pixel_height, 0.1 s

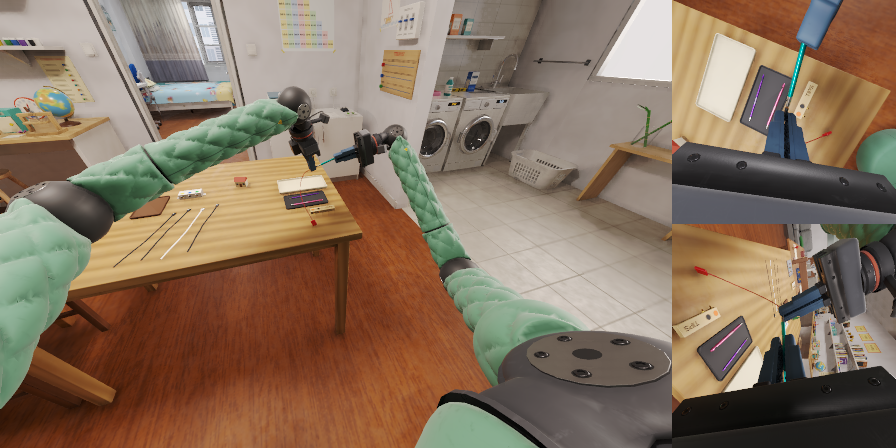R 6 292 751, -94 25 -22, -23 -97 -10, 5. L -81 308 714, 13 93 34, 46 25 -85, 3. Camera 486, 0 61 79, 100 0 0

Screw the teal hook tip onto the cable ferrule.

R337156197458513481501 L311165179500500500497
